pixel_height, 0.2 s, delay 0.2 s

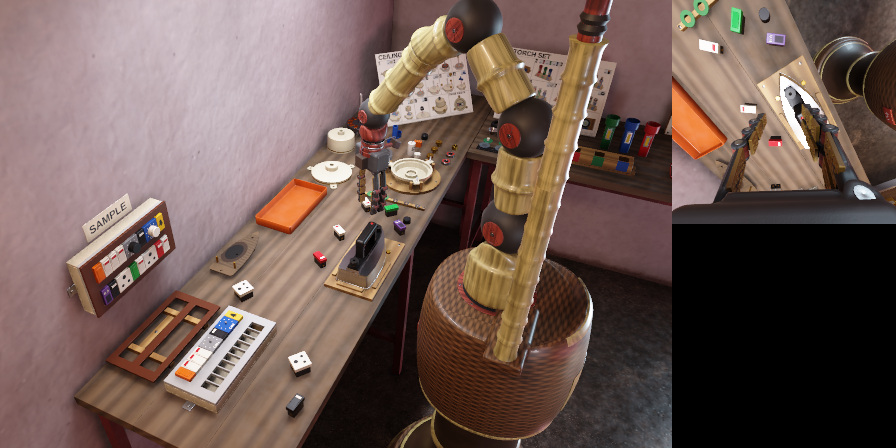R 94 933 1337, -1 100 0, 59 1 -81, 58. Base. Camera 1122, 0 61 80, 100 0 0

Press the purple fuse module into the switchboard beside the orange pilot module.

R396190172500514499500 B500500500
